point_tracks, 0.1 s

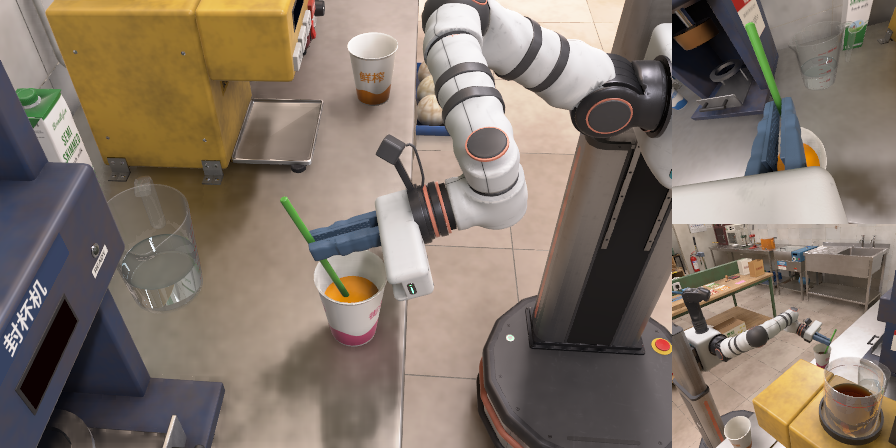R -18 20 772, -95 26 17, -7 -71 70, 8. Camera 727, -5 -70 -71
0: (418.5, 213.2, 0.751)
1: (320.1, 249.2, 0.762)
2: (318.8, 231.8, 0.782)

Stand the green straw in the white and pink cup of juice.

0: (426.8, 230.7, 0.772)
1: (331.0, 265.6, 0.782)
2: (329.5, 247.8, 0.803)
